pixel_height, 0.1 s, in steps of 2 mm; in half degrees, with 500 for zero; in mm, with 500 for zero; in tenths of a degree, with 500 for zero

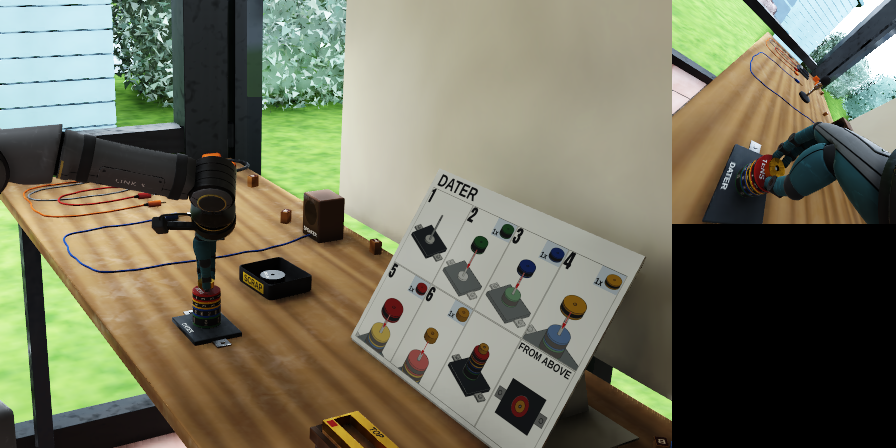R -183 573 1370, 0 100 0, -11 0 99, 21, tips 12 22 105, 21 55 106, 6 55 106. Base. Camera 1459, 1 33 94, 100 -4 0

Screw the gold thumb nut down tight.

R206279443500523500485t501509498i499494498m500498499 B500500500
